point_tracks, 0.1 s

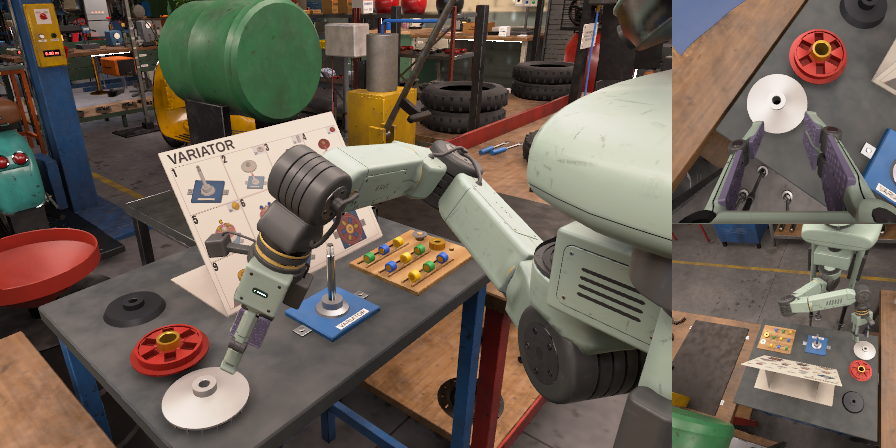R -123 157 659, -39 80 45, 19 -41 89, 50. Camera 500, -3 -91 -41
0: (270.3, 273.6, 0.604)
1: (229.6, 361.7, 0.627)
2: (248.9, 328.0, 0.690)

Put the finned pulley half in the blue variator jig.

0: (266.6, 271.2, 0.603)
1: (225.9, 359.6, 0.626)
2: (245.5, 326.0, 0.688)
